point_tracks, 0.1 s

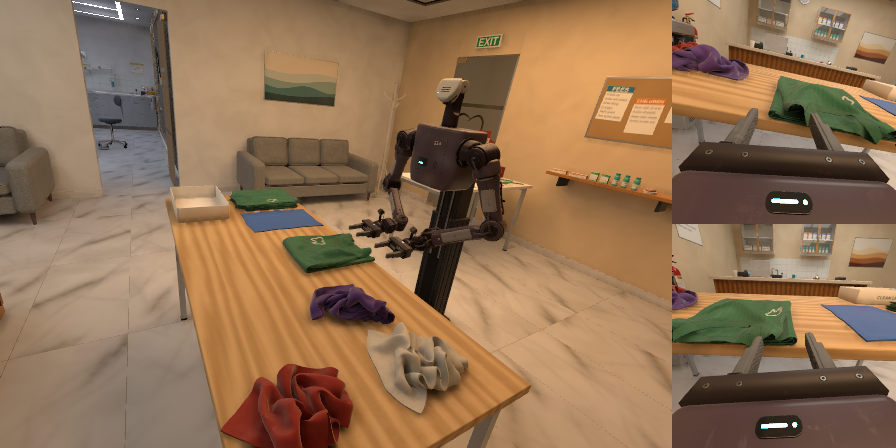R 92 33 1564, -86 11 -50, -49 -47 73, 58. L 202 115 1390, -86 11 -50, -49 -47 74, 72. Base. Camera 1423, 11 -93 -36
0: (373.7, 226.8, 1.624)
1: (358.2, 233.8, 1.535)
2: (349.7, 225.9, 1.593)
10: (402.8, 245.5, 1.449)
11: (375.6, 244.1, 1.424)
12: (388.2, 255.3, 1.356)
base: (0.000, 0.000, 0.000)

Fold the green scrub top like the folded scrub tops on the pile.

0: (374.3, 227.1, 1.627)
1: (360.5, 237.7, 1.532)
2: (349.0, 223.6, 1.604)
10: (403.1, 245.5, 1.454)
11: (374.3, 240.9, 1.435)
12: (390.5, 259.8, 1.354)
